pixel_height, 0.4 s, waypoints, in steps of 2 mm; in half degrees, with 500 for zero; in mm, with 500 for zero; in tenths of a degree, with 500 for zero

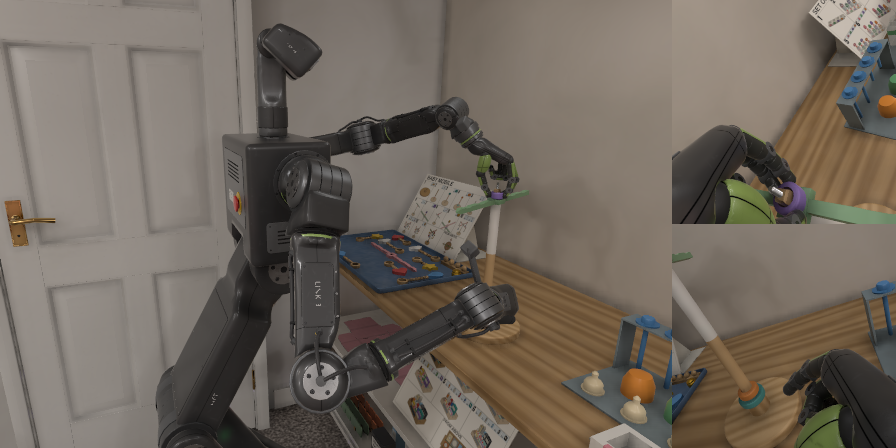R 310 413 885, -16 49 86, 98 -4 21, 47, tips 15 4 125, 16 89 126, 6 43 74, -10 40 66, -21 39 60. L 393 216 1077, 5 100 -7, -98 6 19, 22, tips 16 -30 123, 21 -68 126, 4 -66 125, -10 -40 66, -21 -39 60. Base. Camera 1383, 0 27 96, 100 0 0

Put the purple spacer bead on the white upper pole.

R478298485500500500499t500500500i500500500m500500500r500500499l500500500 L495192583500500500503t500503500i500498500m500498500r500500500l501500500 B500500500
